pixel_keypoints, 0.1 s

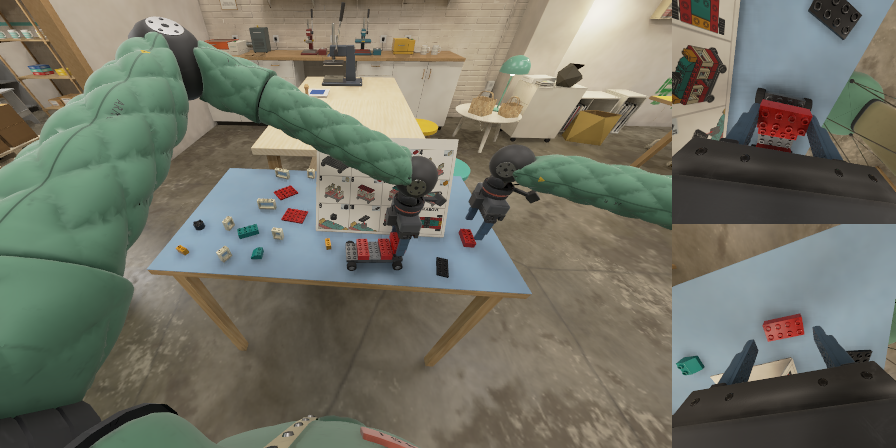R 422 6 683, 0 73 69, -13 68 -72, 78. L 172 50 626, 0 72 69, 1 69 -72, 63. Base. Head 6 43. Camera 541, 0 -72 -69

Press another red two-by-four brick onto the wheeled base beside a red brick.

R655453500 L569479510563542515557513503 B500500500
